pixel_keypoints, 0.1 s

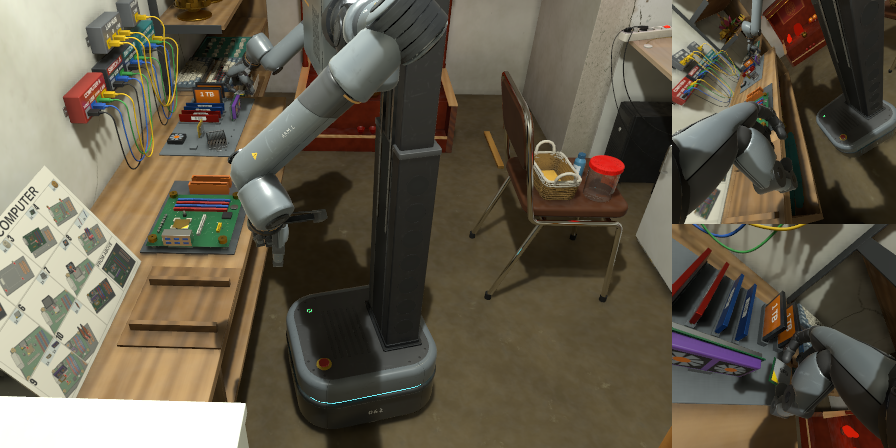R -335 -465 2002, 6 67 74, -89 -31 35, 18, tips 17 22 108, 26 69 109, 6 44 65, -13 42 58. L -118 59 1119, 0 80 60, 22 58 -78, 16, tips 17 -24 108, 26 -69 109, 6 -44 75, -13 -40 66. Base. Camera 872, 0 -80 -60

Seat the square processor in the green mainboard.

R398252490407298491401296489t501502499i500496499m500500500r500500500 L436469500441552498439532502t500500500i500500500m500500500r500500500 B500500500
